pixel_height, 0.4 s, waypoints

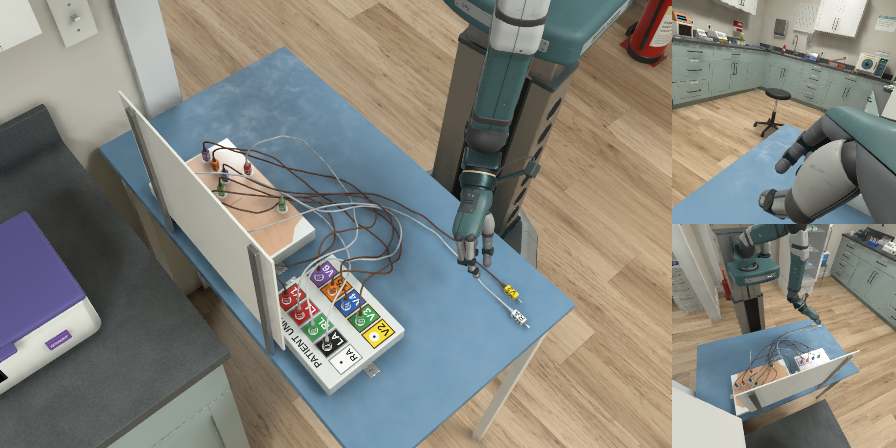R 269 1072 625, 27 83 -49, -64 -23 -74, 11, tips 15 28 124, 15 65 125, 6 43 74. Base. Camera 1199, 1 83 55, 100 -1 0

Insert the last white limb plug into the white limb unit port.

R506288064488517453499t500500500i500500500m500500500 B500500500
